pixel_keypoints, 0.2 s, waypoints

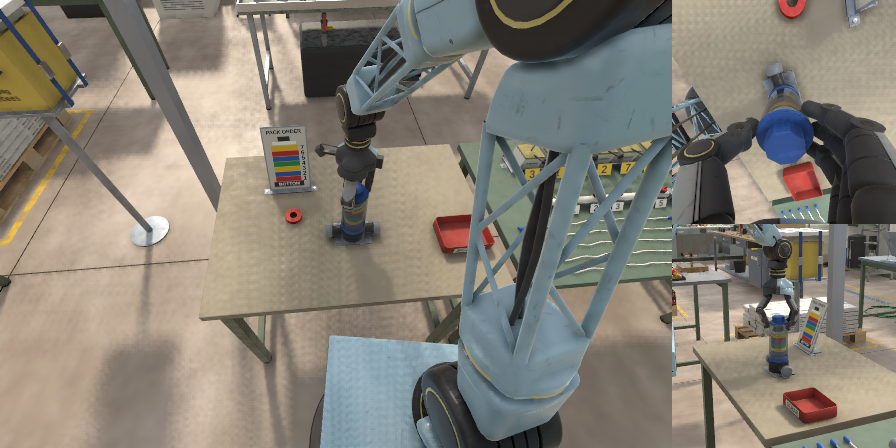R 50 -82 831, 0 58 82, 29 -78 55, 67, tips 0 -44 176, 30 31 176, 0 46 178, -30 38 178. Camera 828, 0 -58 -82

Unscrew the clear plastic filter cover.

R519405500519469504516440496t500524495i500497499m500486498r500488497
